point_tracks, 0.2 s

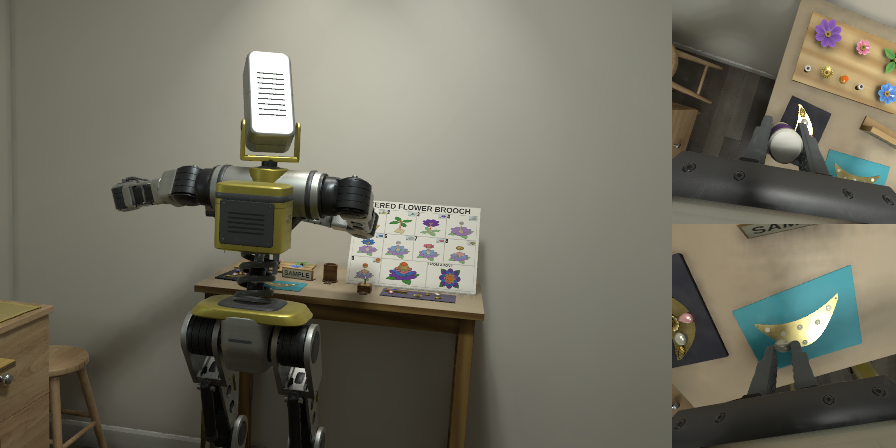R -206 146 2076, -6 99 14, 95 10 -30, 18. L -366 31 2183, -2 86 51, 99 7 -9, 30. Base. Camera 492, 5 -99 -14
0: (271.4, 231.7, 2.060)
1: (264.1, 268.5, 2.082)
2: (275.2, 270.0, 2.071)
10: (222.2, 200.6, 2.123)
11: (232.1, 232.9, 2.181)
12: (217.5, 231.8, 2.186)
base: (0.000, 0.000, 0.000)

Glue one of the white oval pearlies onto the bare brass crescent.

0: (271.1, 236.0, 2.061)
1: (264.9, 272.8, 2.083)
2: (273.8, 274.0, 2.074)
10: (222.3, 200.5, 2.122)
11: (231.9, 232.8, 2.181)
12: (217.9, 231.8, 2.185)
